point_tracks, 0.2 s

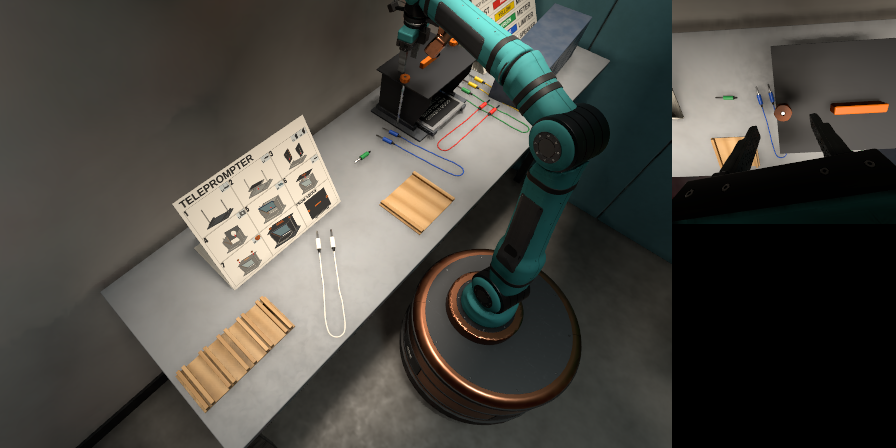R 220 -497 1258, -1 54 84, 55 -70 45, 70. Base. Camera 1058, 0 -54 -84
0: (413.8, 22.3, 1.157)
1: (400.1, 67.5, 1.238)
2: (414.1, 52.0, 1.278)
base: (0.000, 0.000, 0.000)

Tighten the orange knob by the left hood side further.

0: (415.3, 12.8, 1.133)
1: (401.3, 59.5, 1.214)
2: (415.5, 44.0, 1.254)
